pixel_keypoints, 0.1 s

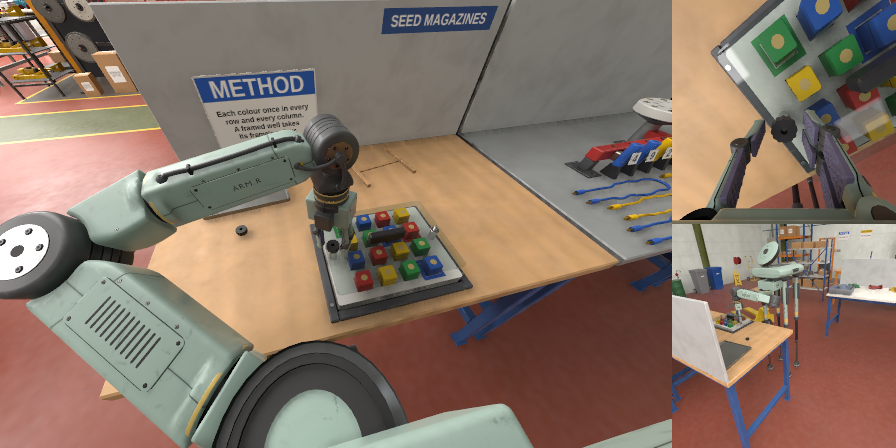R -7 46 516, 0 67 74, 93 27 -25, 47. Base. Camera 498, 0 -68 -74

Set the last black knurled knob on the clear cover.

R495472500482521502511536499 B500500500
